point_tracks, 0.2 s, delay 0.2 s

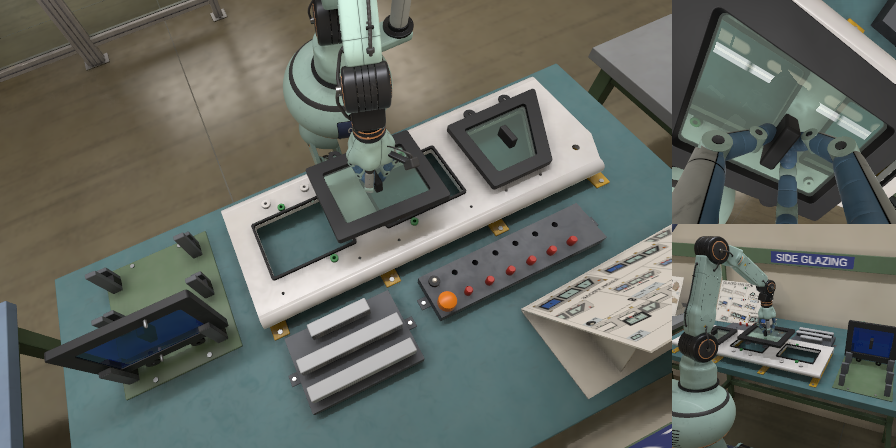R 78 -91 865, 12 50 86, -91 41 -11, 9, tips 0 -17 145, 4 9 141, -5 8 142. Base. Camera 866, -11 -46 -88
0: (369.1, 141.7, 0.762)
1: (378.0, 177.1, 0.866)
2: (365.9, 182.4, 0.863)
3: (0.000, -0.017, 0.145)
4: (0.004, 0.009, 0.141)
5: (-0.005, 0.008, 0.142)
base: (0.000, 0.000, 0.000)

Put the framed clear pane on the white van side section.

0: (403.2, 136.8, 0.786)
1: (410.9, 168.0, 0.894)
2: (391.3, 177.1, 0.889)
3: (0.000, 0.016, 0.123)
4: (-0.022, -0.013, 0.114)
5: (0.023, -0.013, 0.113)
